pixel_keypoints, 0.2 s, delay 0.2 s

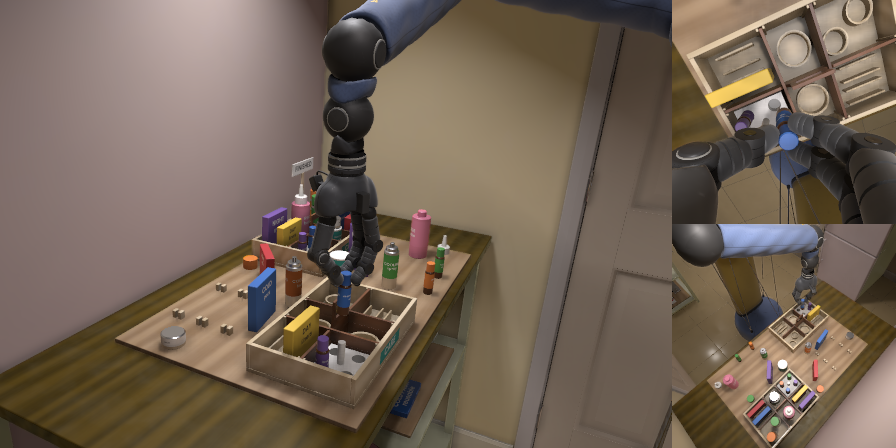R 13 83 896, -2 93 36, 79 -21 58, 7, tips 0 -15 176, 15 13 177, -15 15 178. Base. Camera 568, 5 -94 -34

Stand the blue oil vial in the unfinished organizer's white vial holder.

R502523510496623511504617508t500507498i500496499m500491497 B500500500
